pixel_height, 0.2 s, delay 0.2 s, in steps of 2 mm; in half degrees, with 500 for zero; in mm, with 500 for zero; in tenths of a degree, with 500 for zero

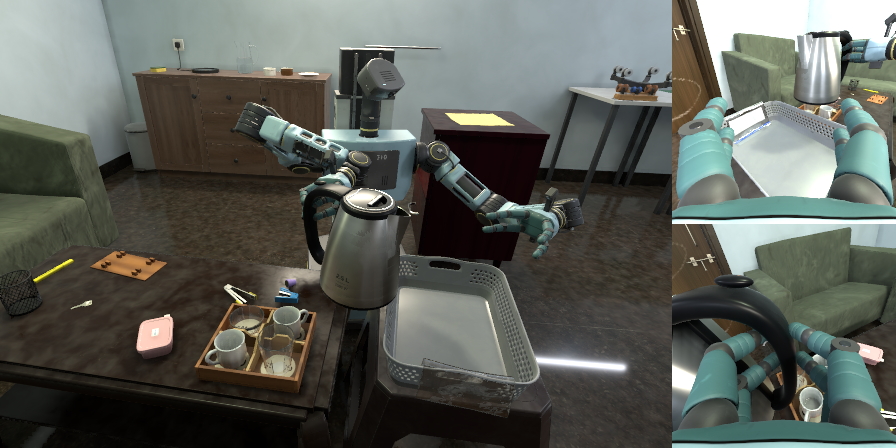R -46 355 727, -48 13 -87, -85 17 50, 14, tips 16 -18 131, 19 12 130, -19 20 131, -19 -9 130. L 417 410 726, -85 0 -52, -52 0 85, 112, tips 19 66 131, 19 -66 131, -19 -66 131, -19 66 131. Base. Camera 1117, 1 47 88, 100 -2 0

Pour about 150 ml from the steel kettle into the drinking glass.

R260201381513521513486t504533481i498465475m498453467r498533476 L512233354 B500500500
